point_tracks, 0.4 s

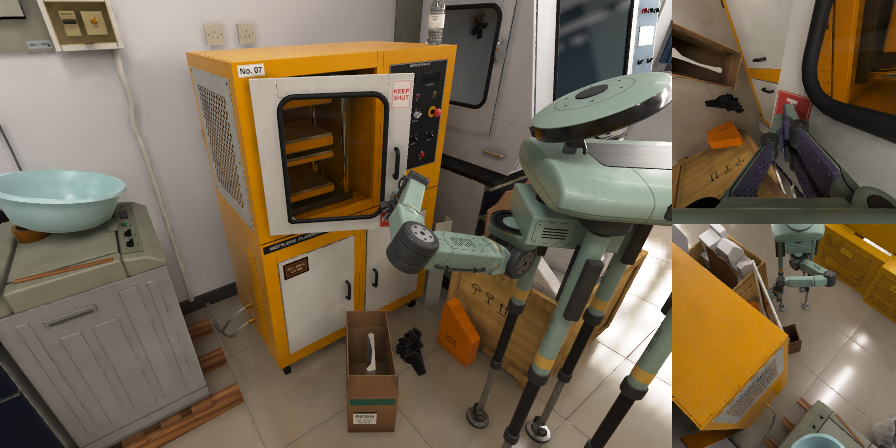R 209 -26 1319, -17 41 89, -28 -89 36, 0. Camera 1600, -2 -86 -51
0: (400.7, 201.3, 1.212)
1: (390.9, 218.4, 1.315)
2: (389.1, 213.8, 1.323)

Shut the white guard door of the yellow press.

0: (394.8, 189.5, 1.300)
1: (384.4, 206.2, 1.402)
2: (382.5, 201.9, 1.409)
